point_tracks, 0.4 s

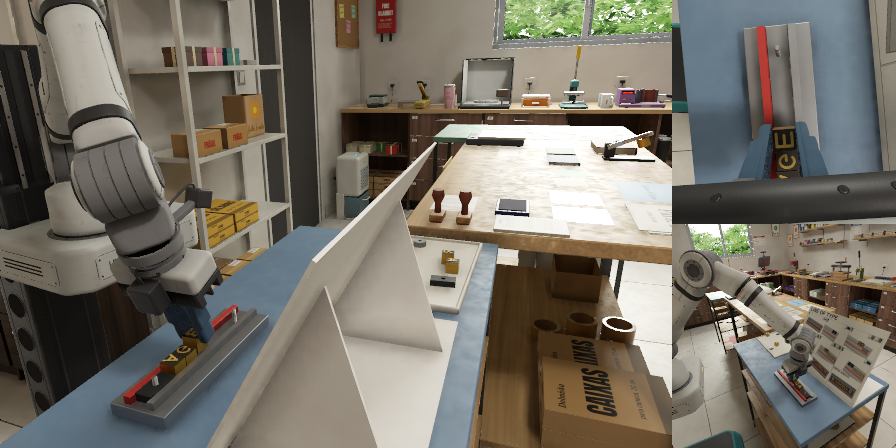R -178 133 600, 15 79 60, 93 9 -35, 21. Base. Camera 364, -3 -95 -31
0: (158.0, 257.5, 0.528)
1: (180.3, 325.6, 0.607)
2: (207.2, 330.8, 0.593)
base: (0.000, 0.000, 0.000)

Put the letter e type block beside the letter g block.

0: (157.2, 267.8, 0.529)
1: (186.4, 335.9, 0.605)
2: (199.5, 338.6, 0.598)
